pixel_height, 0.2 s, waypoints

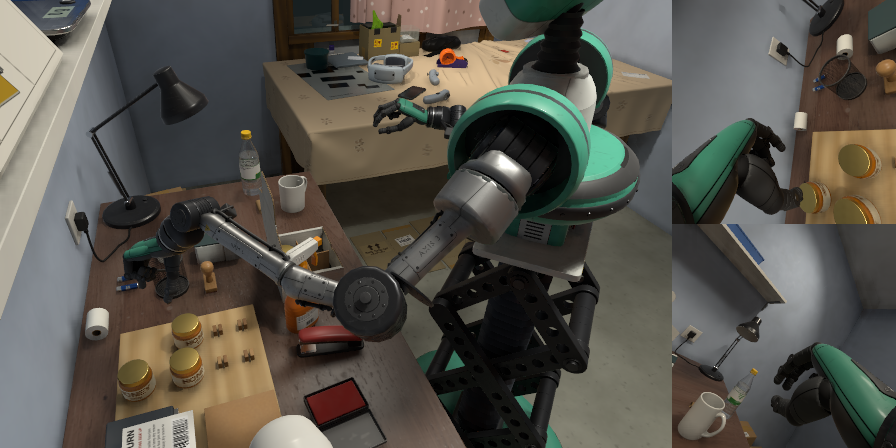R 130 555 1260, -82 57 8, -57 -82 5, 13, tips 15 33 124, 24 61 125, 7 61 125, -10 40 66, -22 39 59. L -344 620 646, -17 95 -25, 85 2 -52, 36, tips 15 -12 124, 15 -82 125, 6 -43 74, -10 -40 66, -21 -39 59. Base. Camera 821, 0 58 81, 100 0 0

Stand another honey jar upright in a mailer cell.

R379125266500500500501t500500500i500500500m500500500r500500500l501500499 L133338137484484512501t500500500i500500500m500500500r500500500l500500499 B500500499
